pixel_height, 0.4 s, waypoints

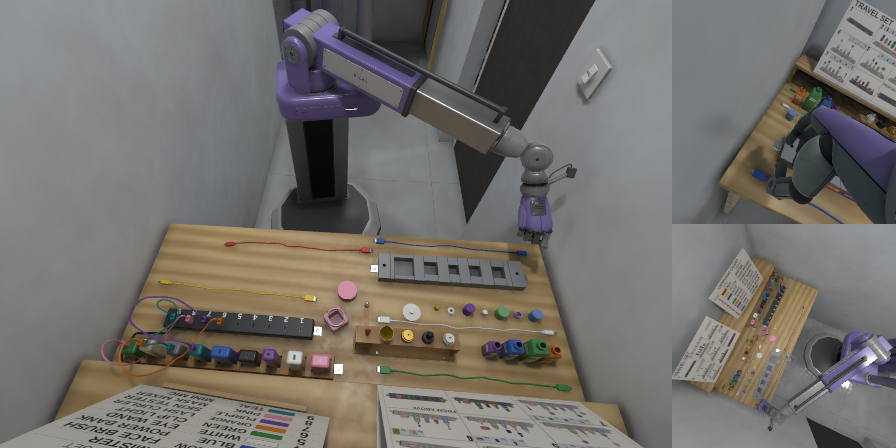R 538 787 470, 24 97 -3, -11 0 -99, 12, tips 17 26 104, 17 70 106, 6 36 87, -9 31 78, -18 32 70. Base. Camera 891, -2 83 55, 100 2 0

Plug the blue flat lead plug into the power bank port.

R530239081500500500498t500501500i500497499m500499499r500500500l500500501 B500500500
